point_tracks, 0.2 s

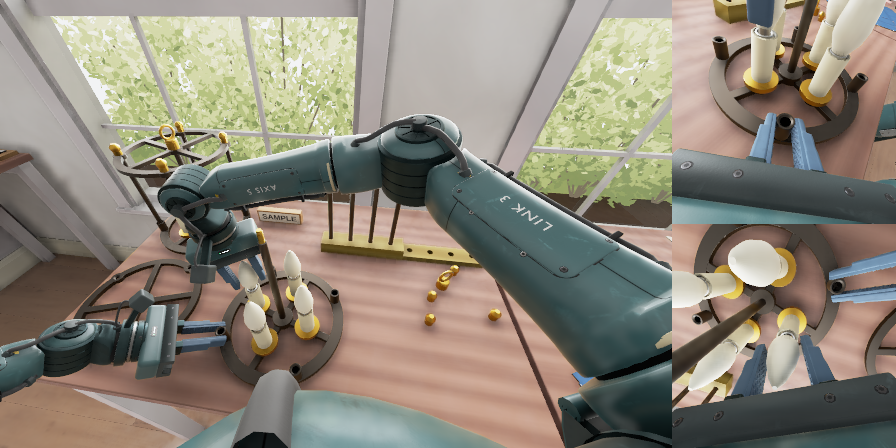R -172 105 486, 13 71 69, -93 34 -16, 40. L -233 217 490, 80 16 57, 38 61 -70, 20. Base. Camera 518, 0 -75 -66
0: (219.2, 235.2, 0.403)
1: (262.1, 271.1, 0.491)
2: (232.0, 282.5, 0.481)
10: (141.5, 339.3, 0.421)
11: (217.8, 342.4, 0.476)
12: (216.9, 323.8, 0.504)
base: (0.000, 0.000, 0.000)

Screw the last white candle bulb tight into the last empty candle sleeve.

0: (219.3, 235.5, 0.402)
1: (262.1, 270.8, 0.491)
2: (232.1, 282.9, 0.480)
10: (141.5, 339.4, 0.421)
11: (217.8, 341.2, 0.478)
12: (217.0, 324.7, 0.503)
